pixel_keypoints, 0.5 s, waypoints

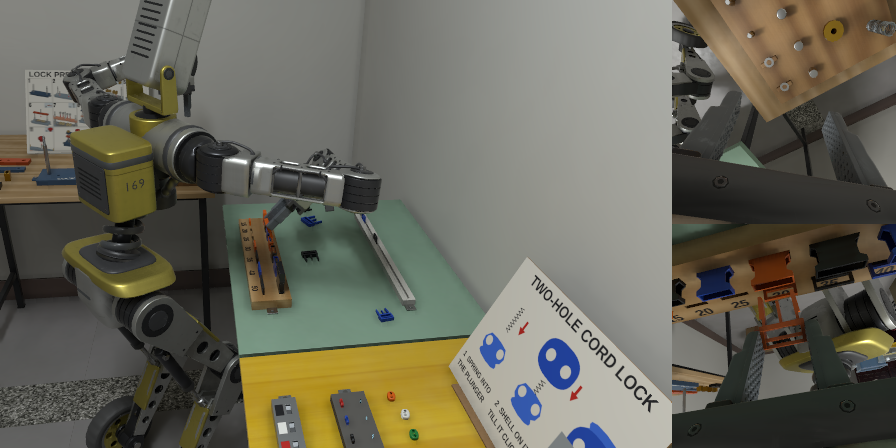R -169 -8 1507, -70 69 18, 22 46 -86, 36. L -503 -346 1854, -7 89 45, 52 -35 78, 70. Base. Camera 790, 7 -89 -45

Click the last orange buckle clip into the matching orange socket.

R466448501433490499436502504 L340281500353334500332342500 B500500500
